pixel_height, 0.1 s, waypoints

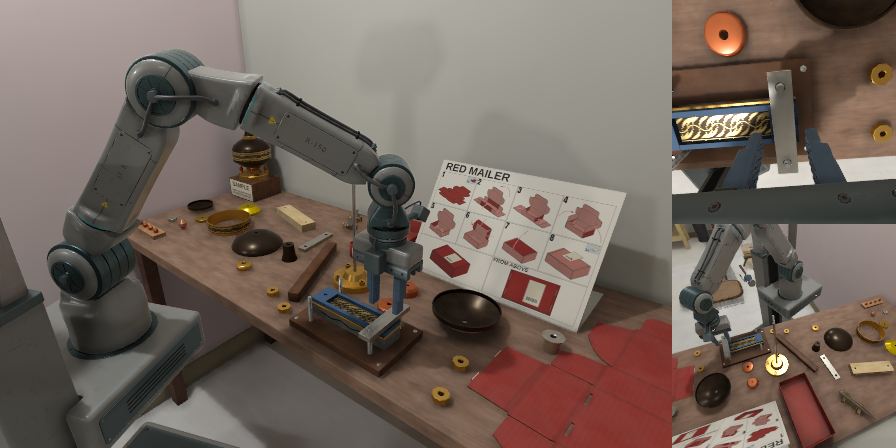R 75 425 624, -1 100 1, 74 1 -67, 40. Base. Camera 528, -1 40 92, 100 3 0

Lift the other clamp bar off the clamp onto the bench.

R385302100500500499500 B500500500
